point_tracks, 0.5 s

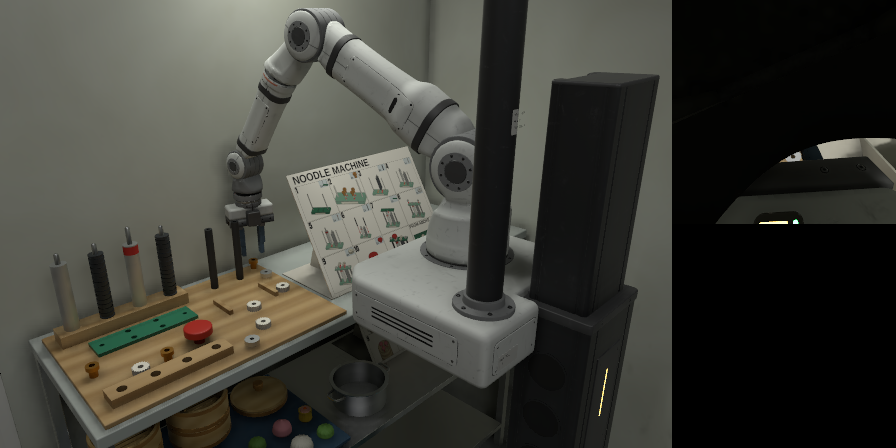R -212 64 1378, 3 94 35, 91 -17 39, 36. Base. Camera 594, -3 -94 -35
0: (247.5, 203.2, 1.335)
1: (240.7, 250.3, 1.367)
2: (262.0, 246.1, 1.388)
base: (0.000, 0.000, 0.000)

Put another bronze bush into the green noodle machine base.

0: (247.7, 211.8, 1.340)
1: (241.0, 258.5, 1.371)
2: (262.2, 254.3, 1.393)
base: (0.000, 0.000, -0.001)
